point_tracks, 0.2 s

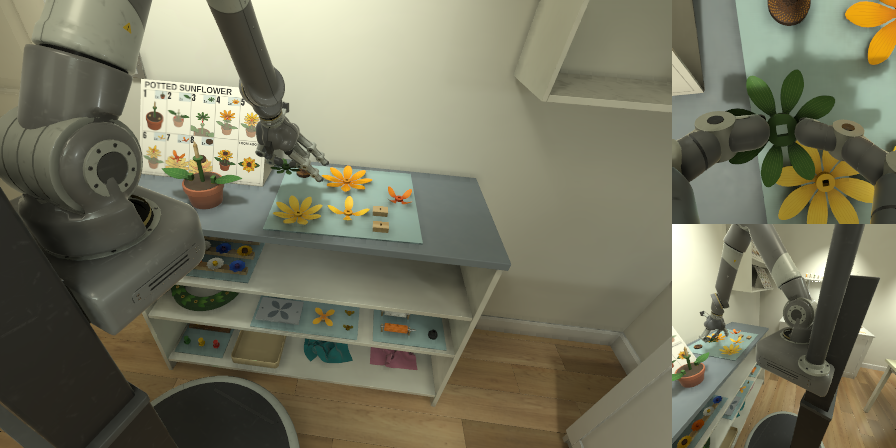R -145 -176 1016, 8 49 87, 97 17 -19, 18, tips 0 -23 158, 30 108 170, 0 18 161, -30 107 170. Base. Camera 608, 5 -79 -62
0: (276.9, 135.0, 0.912)
1: (280.3, 163.0, 1.019)
2: (292.2, 164.7, 1.012)
3: (0.000, -0.023, 0.158)
4: (0.030, 0.108, 0.170)
5: (0.000, 0.018, 0.161)
6: (-0.030, 0.107, 0.170)
base: (0.000, 0.000, 0.000)

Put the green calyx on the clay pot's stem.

0: (262.2, 119.3, 0.879)
1: (269.2, 150.0, 0.986)
2: (276.6, 151.2, 0.982)
3: (0.000, -0.020, 0.156)
4: (0.030, 0.104, 0.172)
5: (0.000, 0.013, 0.158)
6: (-0.030, 0.104, 0.172)
base: (0.000, 0.000, 0.001)
